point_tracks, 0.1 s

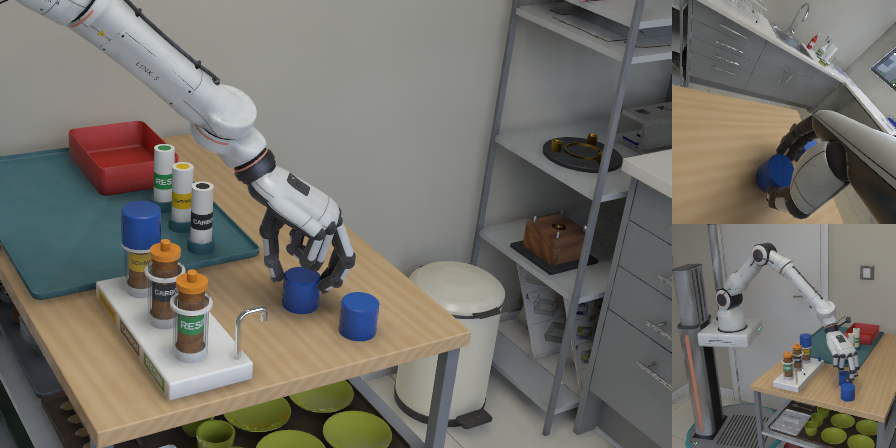R -54 80 1714, -8 89 45, 99 13 -7, 56, tips 21 28 177, 34 105 178, 9 105 178, -14 61 79, -31 59 72. Base. Camera 915, 8 -89 -46
0: (306.3, 205.9, 1.659)
1: (277.7, 269.9, 1.716)
2: (324.5, 276.1, 1.711)
3: (0.021, 0.028, 0.177)
4: (0.034, 0.105, 0.178)
5: (0.009, 0.105, 0.178)
6: (-0.014, 0.061, 0.079)
7: (-0.031, 0.059, 0.072)
base: (0.000, 0.000, 0.000)

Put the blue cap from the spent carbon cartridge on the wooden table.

0: (306.6, 196.9, 1.652)
1: (272.8, 259.4, 1.714)
2: (330.2, 269.7, 1.699)
3: (0.021, 0.018, 0.177)
4: (0.034, 0.115, 0.178)
5: (0.009, 0.115, 0.178)
6: (-0.014, 0.058, 0.083)
7: (-0.031, 0.057, 0.077)
